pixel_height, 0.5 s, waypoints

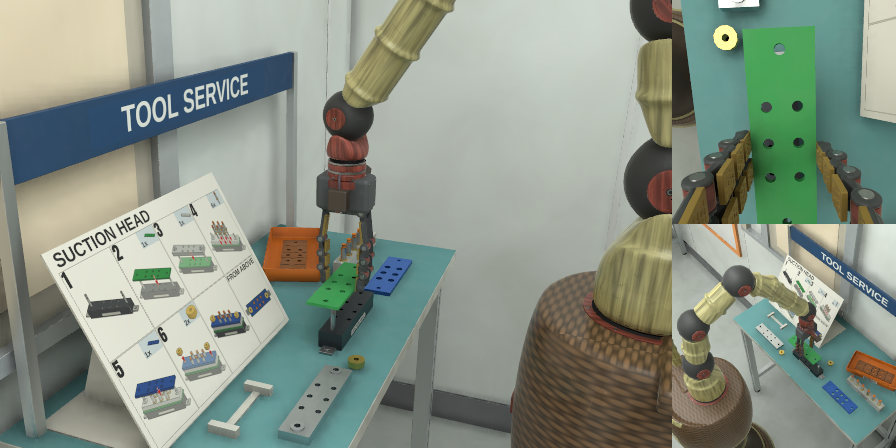R 26 497 1132, 0 100 -1, -94 1 34, 55. Base. Camera 605, 1 34 94, 100 -3 0

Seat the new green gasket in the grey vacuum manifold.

R350273098501500499491 B500500500
